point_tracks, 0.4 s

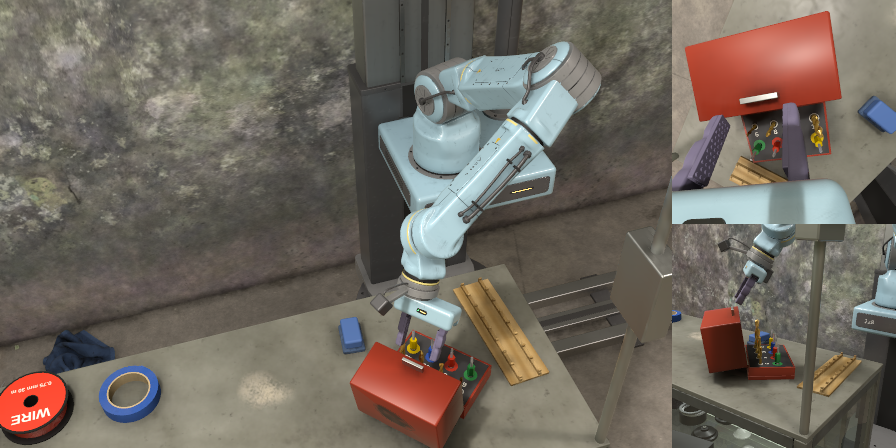R 116 194 1333, -20 92 33, -84 -34 43, 54. Camera 1250, -7 -72 -69
0: (420.3, 273.9, 1.293)
1: (422.7, 346.7, 1.317)
2: (384.7, 329.3, 1.348)

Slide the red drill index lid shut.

0: (417.0, 288.9, 1.302)
1: (419.6, 361.0, 1.326)
2: (381.9, 343.4, 1.358)
